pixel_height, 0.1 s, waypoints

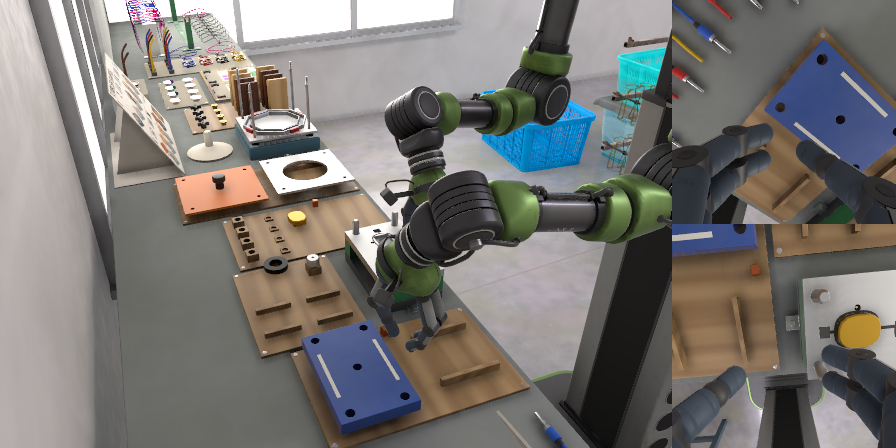R 143 585 875, 0 100 1, -34 -1 94, 59, tips 0 -38 145, 12 37 147, -12 37 147. L 81 572 636, 0 100 1, -82 -1 57, 18, tips 0 18 145, 12 -17 146, -12 -17 146. Base. Camera 737, -1 52 85, 100 3 0

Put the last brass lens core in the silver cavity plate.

R424244152499501500499t500500500i500500500m500500500 L402329166499500500501t500500500i500500500m500500500 B500506500
